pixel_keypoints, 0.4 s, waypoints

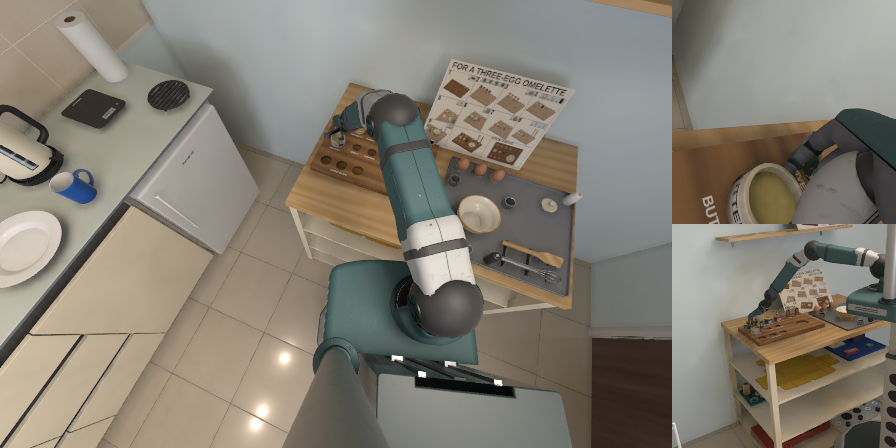R 11 -356 1039, 0 39 92, -22 -90 38, 39, tips 16 9 124, 15 81 125, 7 45 63. Base. Camera 1727, 0 -39 -92

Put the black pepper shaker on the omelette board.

R502331486503377485500357490t500496500i500509500m500498510 B500500500
